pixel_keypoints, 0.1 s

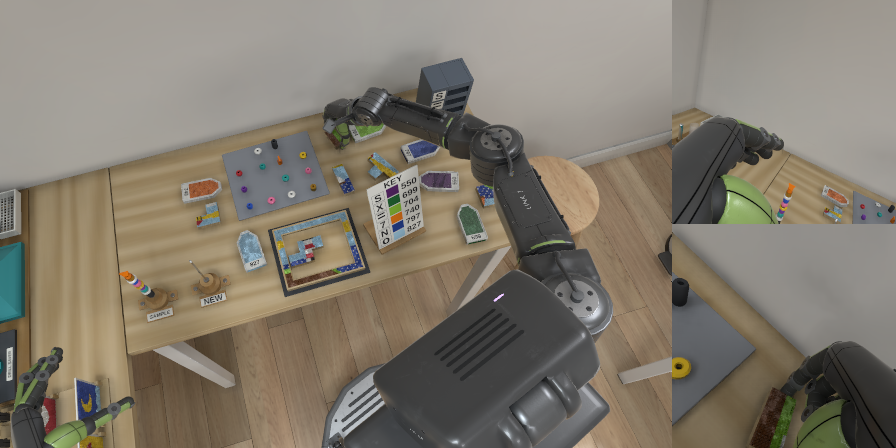R -1 -227 1248, -7 50 86, -54 -75 39, 33, tips 15 13 124, 15 79 125, 6 44 68, -10 40 60, -21 39 54. L -333 212 655, 35 -48 81, 85 52 -6, 96, tips 15 12 123, 21 -106 124, 4 -106 125, -13 -107 122, -28 -104 102. Base. Camera 1044, -4 -43 -90

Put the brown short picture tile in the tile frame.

R502315492502373495494358490t501510499i501489499m500500497r500501497l500501498 L176846500289767500219698500 B500500500
